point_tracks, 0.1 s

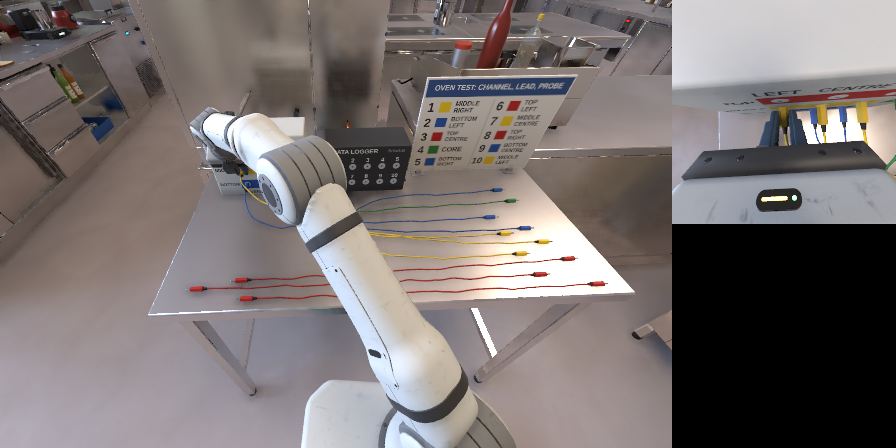R -285 -161 829, -4 23 97, 100 -4 5, 13. Base. Head 3 46. Camera 591, 0 -70 -72
0: (227.0, 150.3, 0.712)
1: (235.2, 170.1, 0.828)
2: (246.3, 169.7, 0.830)
base: (0.000, 0.000, 0.000)
head: (0.054, 0.798)

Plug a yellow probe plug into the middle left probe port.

0: (226.8, 150.3, 0.713)
1: (233.0, 170.0, 0.829)
2: (247.9, 169.5, 0.831)
